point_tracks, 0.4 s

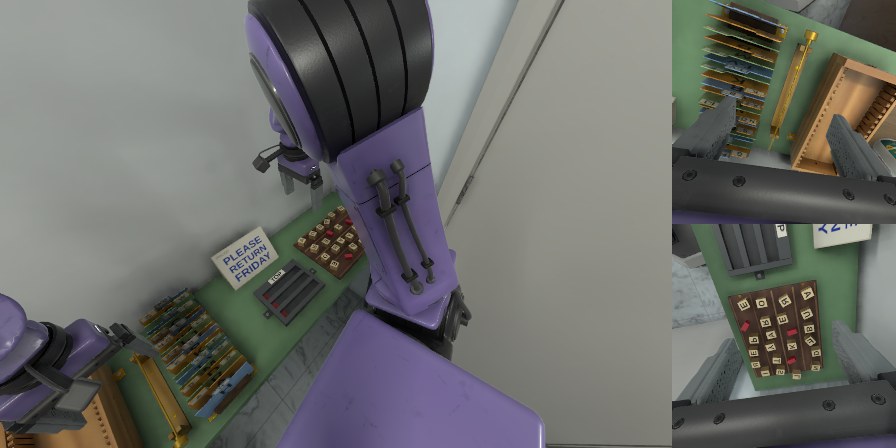R -88 -72 594, 0 69 72, -77 -46 44, 94. L -344 244 348, 0 70 72, -53 61 -59, 94. Base. Head -58 46. Camera 632, 0 -69 -72
0: (296.2, 154.5, 0.508)
1: (317.6, 204.9, 0.569)
2: (287.2, 187.4, 0.619)
10: (40.3, 360.9, 0.262)
11: (68.0, 421.9, 0.314)
12: (150.6, 346.2, 0.382)
base: (0.000, 0.000, 0.000)
head: (-1.010, 0.802)

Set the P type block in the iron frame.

0: (303.2, 161.8, 0.523)
1: (317.7, 207.0, 0.593)
2: (298.2, 195.3, 0.626)
10: (40.2, 361.0, 0.262)
11: (68.0, 421.9, 0.314)
12: (150.6, 346.2, 0.382)
